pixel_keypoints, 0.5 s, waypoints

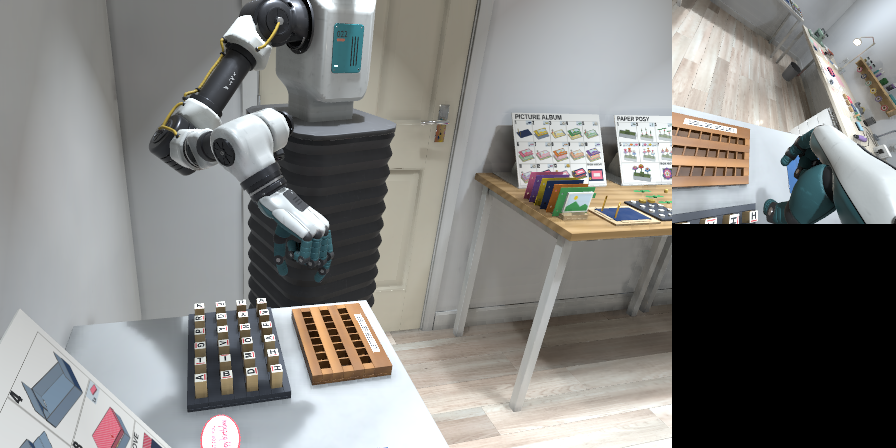R -55 76 775, -8 94 32, 96 16 -21, 29, tips 15 15 125, 15 75 125, 6 44 75, -10 40 67, -21 39 60. Base. Camera 578, 7 -91 -41

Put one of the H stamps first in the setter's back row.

R441579511435683491451682512t500518497i501478496m500500498r500500498l500501498 B500500500
